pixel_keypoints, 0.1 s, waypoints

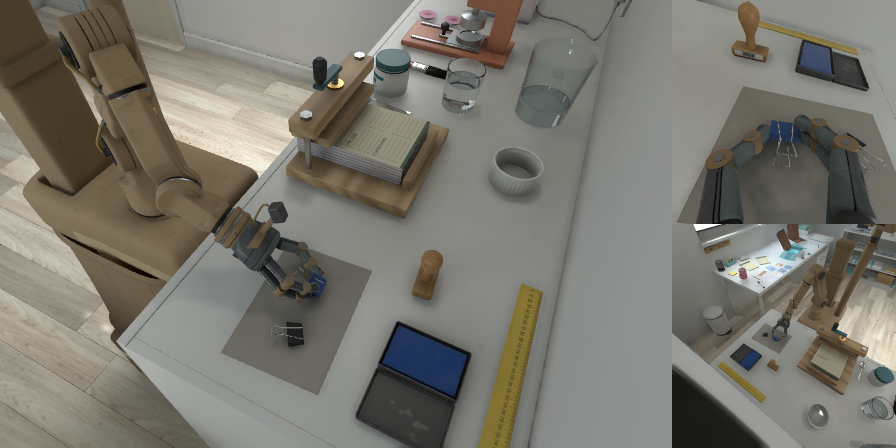R -37 84 650, 80 57 19, -24 59 -77, 24, tips 0 -20 122, 10 17 123, -10 20 123. Camera 1440, 1 -64 -77

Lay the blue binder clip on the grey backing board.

R410520506479577496473596516t500506499i500498500m500494498
